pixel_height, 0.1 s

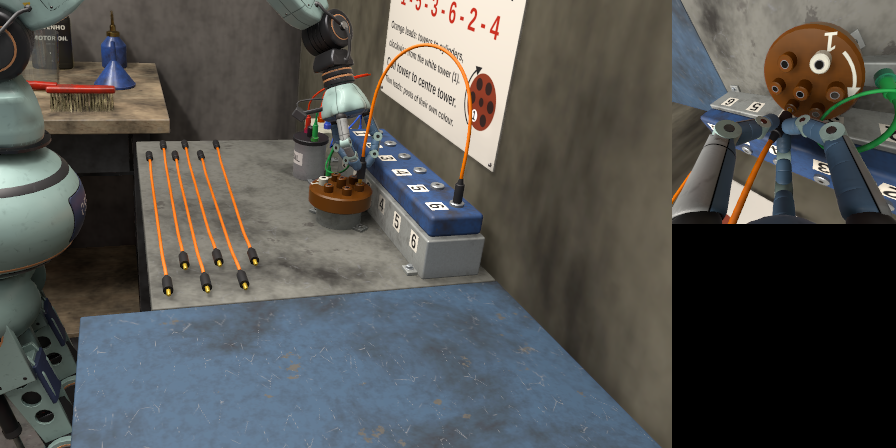R 80 427 1201, 32 88 -35, 35 24 91, 8, tips 0 -15 146, 6 3 142, -13 7 146. Base. Camera 552, 4 42 91, 100 -8 0

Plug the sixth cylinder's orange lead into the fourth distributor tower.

R357163122500500500492t499511494i499499499m512485491
